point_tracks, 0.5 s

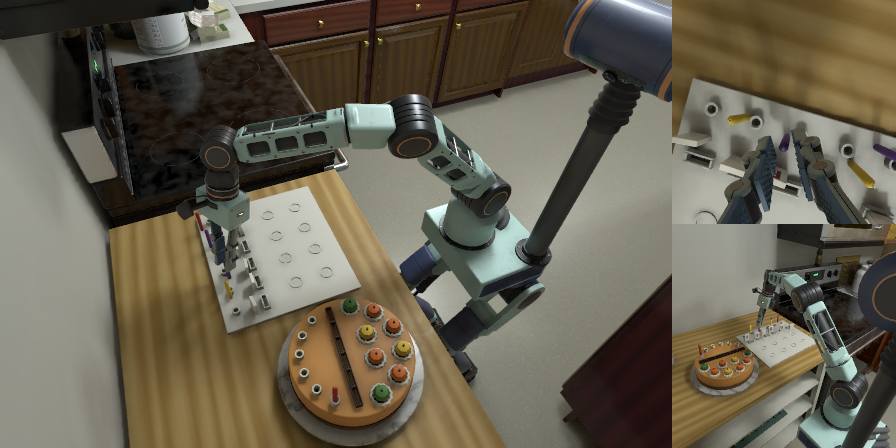R -248 79 995, -13 78 61, -81 -44 39, 20. Base. Camera 1759, 1 -66 -75
0: (222.7, 215.8, 0.922)
1: (230.6, 262.3, 0.988)
2: (217.9, 253.9, 1.003)
base: (0.000, 0.000, 0.000)

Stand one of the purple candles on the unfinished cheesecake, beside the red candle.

0: (223.2, 217.2, 0.925)
1: (228.8, 262.1, 0.993)
2: (220.3, 256.3, 1.004)
